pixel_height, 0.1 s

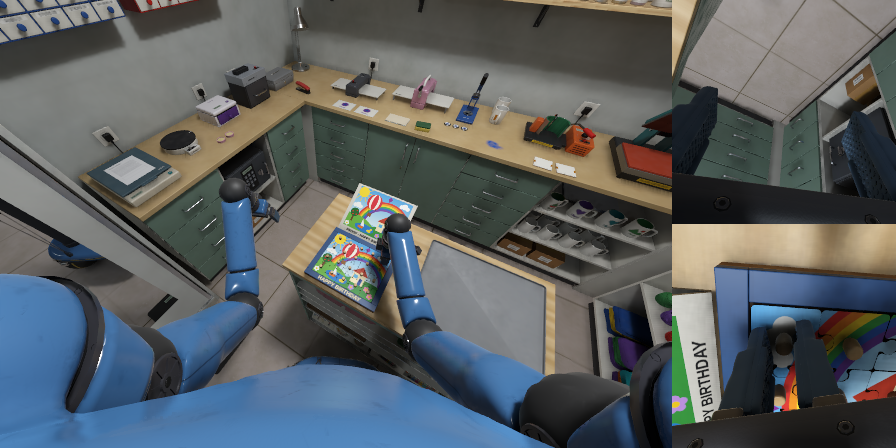R 190 782 407, 0 100 0, -27 0 -96, 20. L -269 654 515, 4 94 34, -99 0 12, 94. Base. Camera 822, 0 81 59, 100 0 0

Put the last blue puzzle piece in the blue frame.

R384258040500500500510 B500500500
